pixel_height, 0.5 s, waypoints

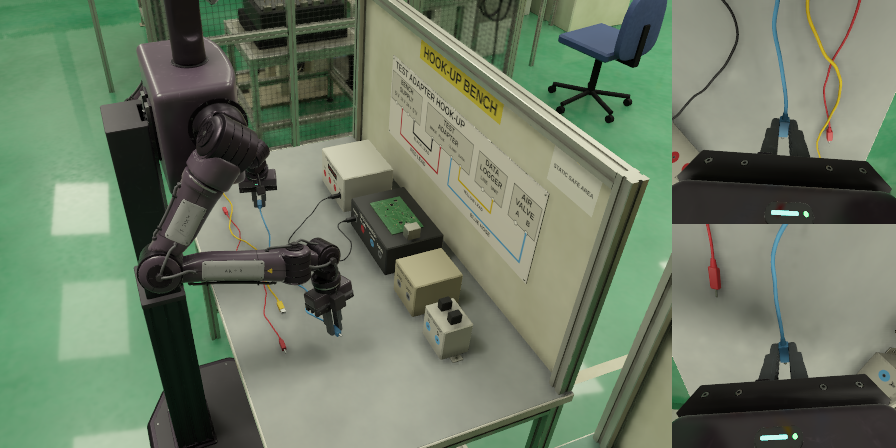R 0 1153 1071, 14 98 -16, 78 -1 62, 13. L -230 1154 1586, -2 98 21, -99 1 -14, 13. Base. Camera 1237, 0 61 79, 100 0 0

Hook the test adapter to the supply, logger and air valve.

R376327096500435501487 L306216094500569501487
